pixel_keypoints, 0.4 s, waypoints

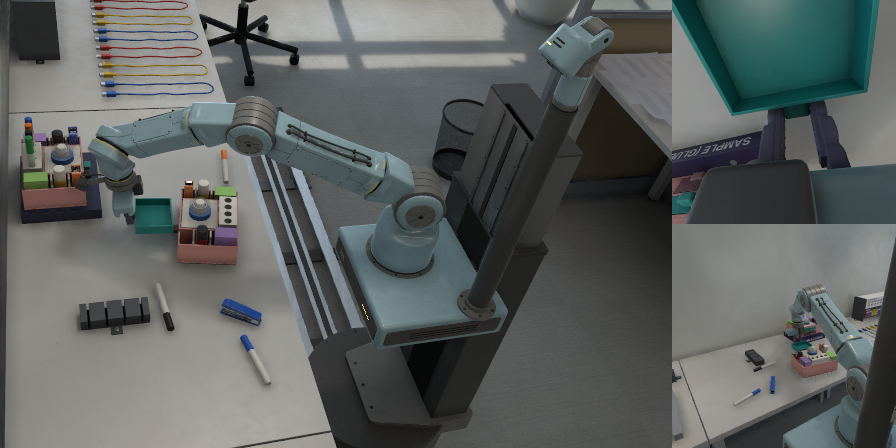R -482 -29 1774, 0 71 70, 19 69 -70, 21. Base. Camera 1313, 16 -72 -67

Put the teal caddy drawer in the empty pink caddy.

R288424507299477502298486511 B500500500
